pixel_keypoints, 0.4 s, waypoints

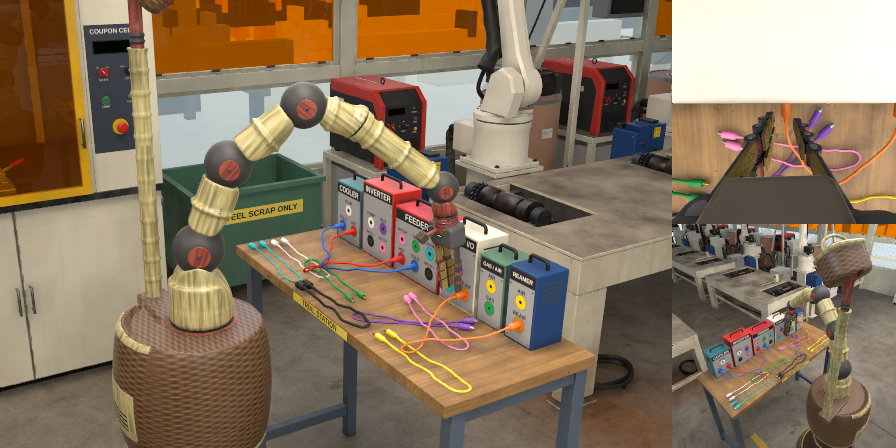R 311 155 2145, 15 89 42, 54 28 -79, 29. Base. Camera 958, 1 -94 -34

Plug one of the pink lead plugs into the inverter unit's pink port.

R603512498598566499614574503 B500500500
